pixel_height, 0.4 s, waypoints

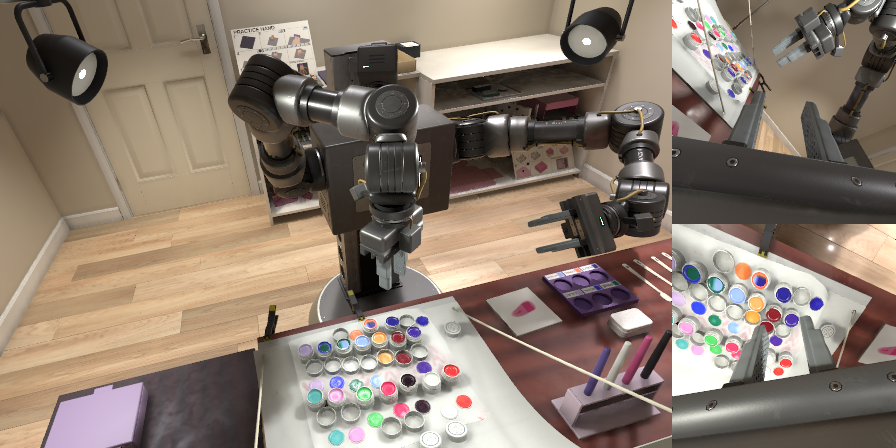R 59 480 530, 0 100 1, 67 -1 75, 33. L 336 466 595, -97 0 -23, -17 -71 69, 38. Base. Camera 623, -5 57 82, 100 8 0

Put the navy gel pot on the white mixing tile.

R391318028500498500500 L540235156 B500500500
